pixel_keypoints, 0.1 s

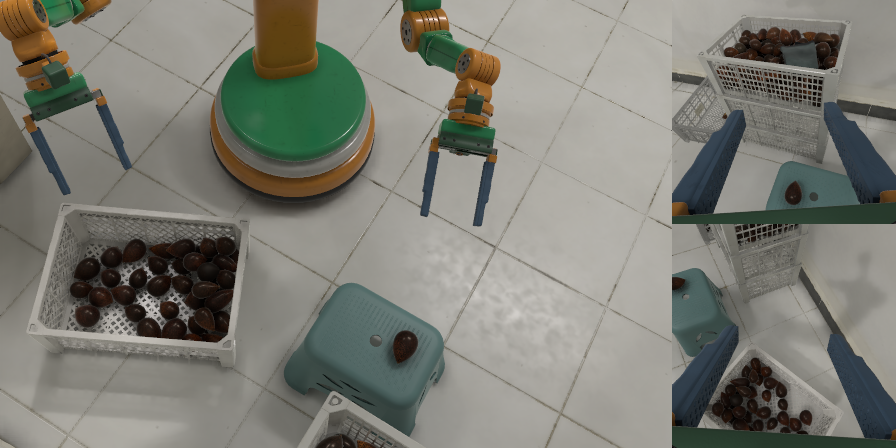R -348 -73 1030, 30 88 38, -87 41 -28, 80. L 176 -16 1087, -18 98 -6, -98 -18 1, 70. Camera 1596, 7 -45 -89

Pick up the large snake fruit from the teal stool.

R227318517 L625379515582484515640499515
